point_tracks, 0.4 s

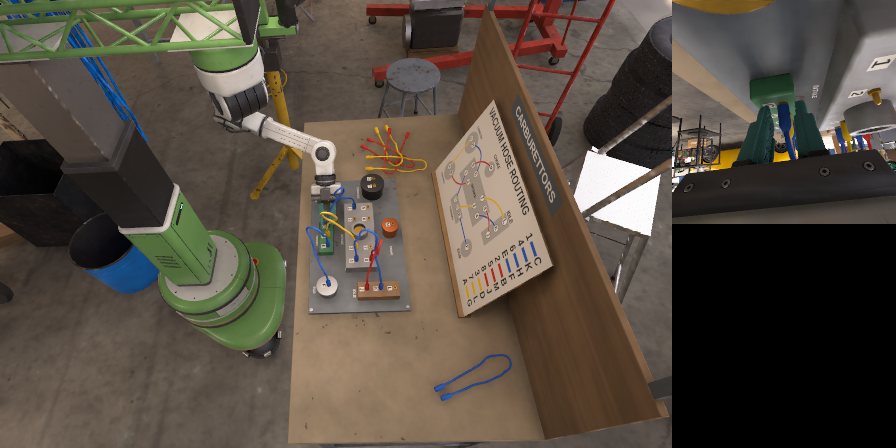R -27 -12 1284, 5 96 27, 100 -4 -5, 26. Base. Camera 1125, -7 -55 -84
0: (324.7, 183.8, 1.252)
1: (319.9, 219.7, 1.285)
2: (333.7, 219.1, 1.283)
base: (0.000, 0.000, 0.000)

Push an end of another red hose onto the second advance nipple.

0: (324.2, 177.0, 1.241)
1: (319.4, 213.4, 1.273)
2: (333.3, 212.8, 1.271)
